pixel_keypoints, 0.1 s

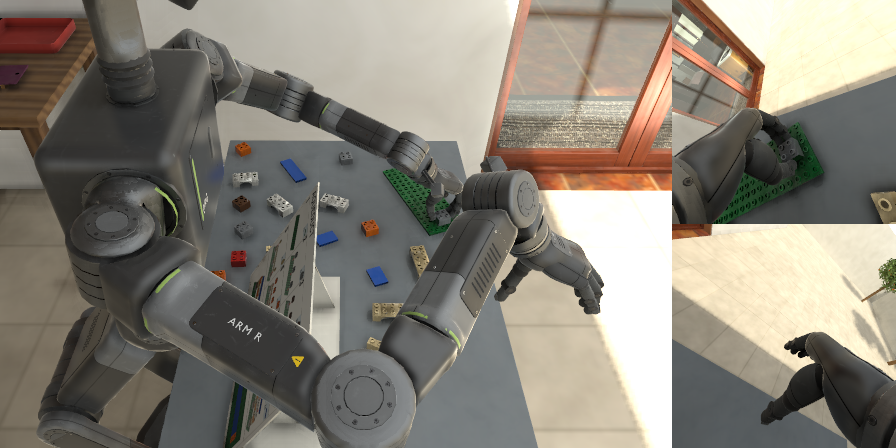R 300 102 829, 0 73 68, 100 -1 1, 96, tips 15 -12 123, 21 106 124, 4 106 125, -13 107 122, -28 104 102. L 250 -25 1341, -1 71 70, -93 25 -27, 30, tips 14 -24 124, 23 -69 125, 6 -69 125, -10 -43 56, -22 -42 51. Base. Camera 1688, 0 -73 -69

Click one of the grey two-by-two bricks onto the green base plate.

R726515499 L612424500594487499614478501t500502500i500497500m500497500r500500500l500500500 B500500500
